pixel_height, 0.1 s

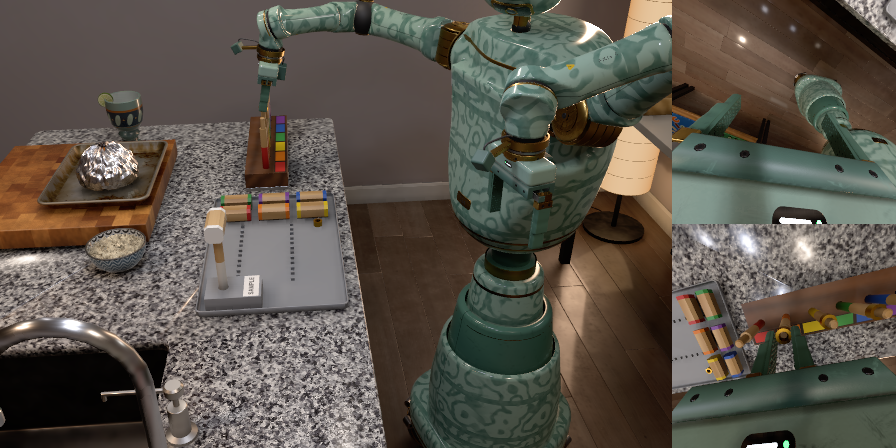R -200 639 1663, -20 98 -1, -7 -1 100, 20. L 273 564 934, 0 100 0, -34 0 94, 110. Base. Camera 837, -1 52 86, 100 2 0

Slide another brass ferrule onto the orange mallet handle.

R263109185500500500480 L513221273 B500500500
